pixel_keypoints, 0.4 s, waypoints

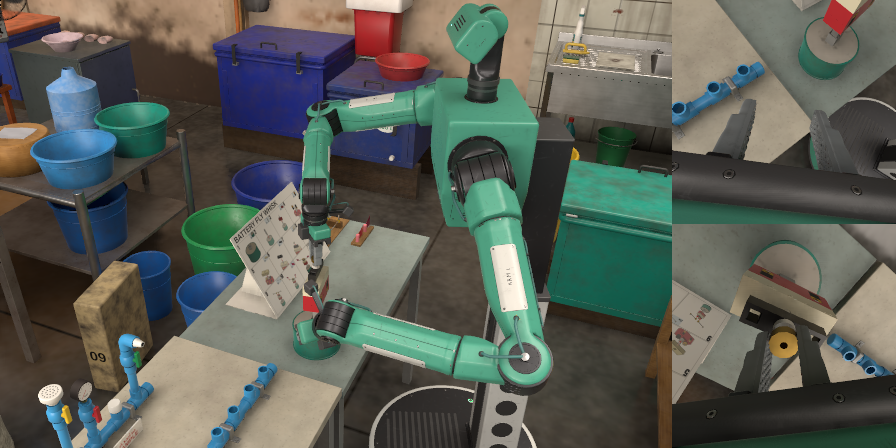R -56 94 1737, -1 86 51, 38 48 -79, 23. L -56 256 1476, -28 27 92, 93 -18 33, 50. Base. Camera 1277, 0 -86 -51

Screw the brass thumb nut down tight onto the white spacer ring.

R479496501478548496481554506 L489651500 B500500500
